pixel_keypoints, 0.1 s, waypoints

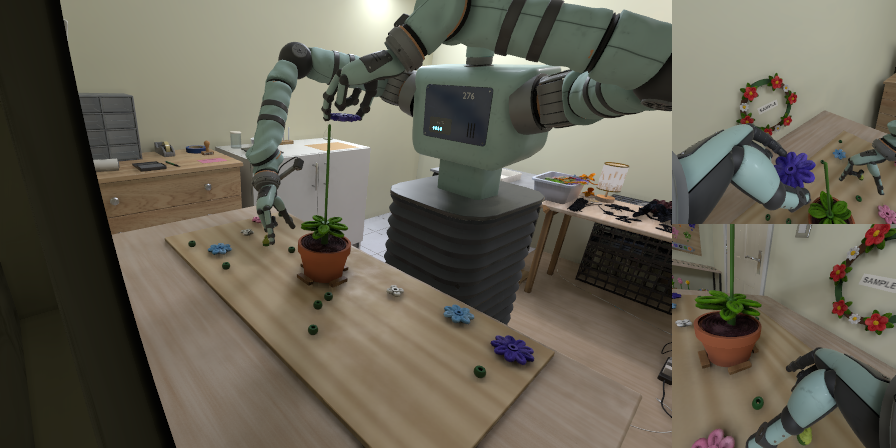R -122 20 825, 42 89 17, -34 33 -88, 61, tips 13 -10 103, 13 89 104, 5 37 62. L 14 -178 588, -28 63 72, 87 -15 47, 31, tips 13 -10 105, 13 -70 105, 5 -37 53. Camera 1207, 5 -93 -37

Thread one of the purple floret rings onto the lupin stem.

R422440499455501503436522495t500500500i500501499m500500500 L531224507515333501496333513t501491500i501509500m500499500
